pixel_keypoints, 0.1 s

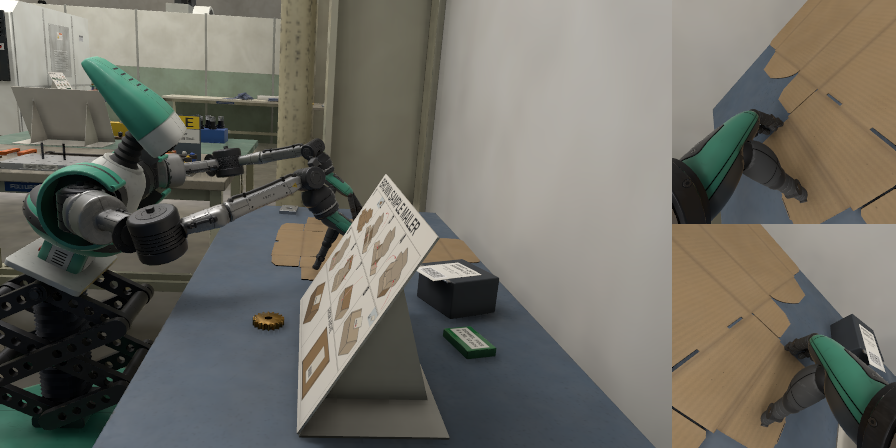R 14 97 1246, -13 97 23, 98 9 20, 96, tips 15 -12 123, 21 106 124, 4 107 125, -13 107 122, -28 104 102. L 4 -21 1689, -14 95 27, -98 -16 6, 96, tips 15 12 123, 21 -106 124, 5 -107 125, -13 -107 122, -28 -104 102. Base. Camera 1232, 6 -97 -26

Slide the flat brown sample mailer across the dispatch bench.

R495485498462557498513564499t500500500i500499500m500495501r500500500 L493431499469482498506492499t500500500i500501501m500503501r500500500l500500500 B500500500
